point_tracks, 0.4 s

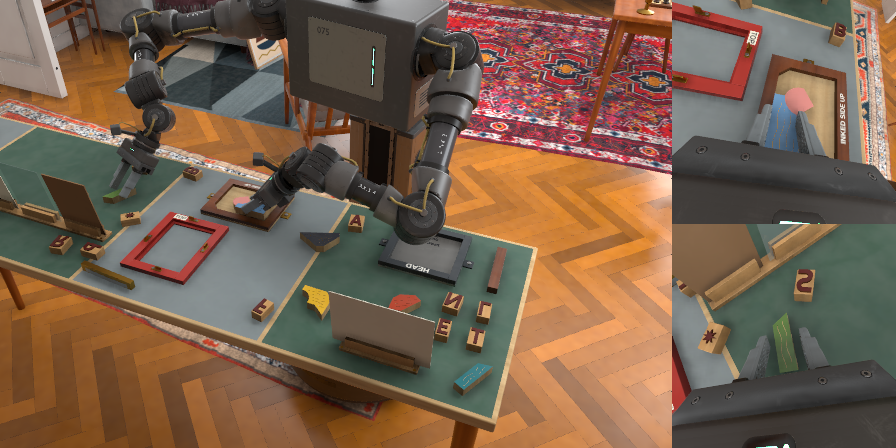R -557 -92 1609, -51 86 7, -68 -46 57, 42. L -208 -51 1534, -68 36 64, 38 -57 73, 34. Base. Camera 959, 0 -78 -62
0: (141.6, 147.2, 1.600)
1: (124.7, 192.7, 1.591)
2: (113.0, 182.4, 1.626)
10: (280.8, 182.8, 1.457)
11: (255.5, 196.4, 1.554)
12: (244.9, 208.4, 1.515)
base: (0.000, 0.000, 0.000)

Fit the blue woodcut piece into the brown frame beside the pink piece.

0: (141.7, 147.2, 1.601)
1: (124.9, 192.7, 1.592)
2: (113.2, 182.4, 1.627)
10: (281.3, 186.5, 1.463)
11: (255.6, 200.4, 1.557)
12: (246.2, 211.2, 1.522)
